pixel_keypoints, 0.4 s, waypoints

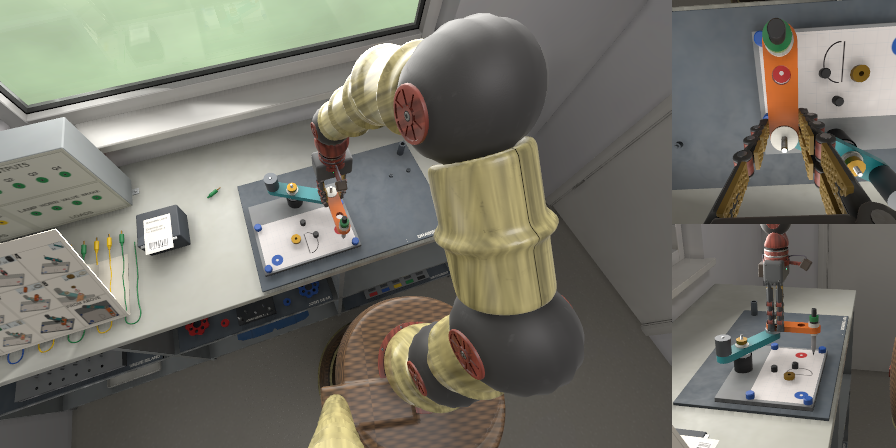R -10 -84 879, 0 44 90, -95 28 -14, 37. Camera 876, 0 -44 -90

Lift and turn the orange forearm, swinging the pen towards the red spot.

R495420505507452505484461503
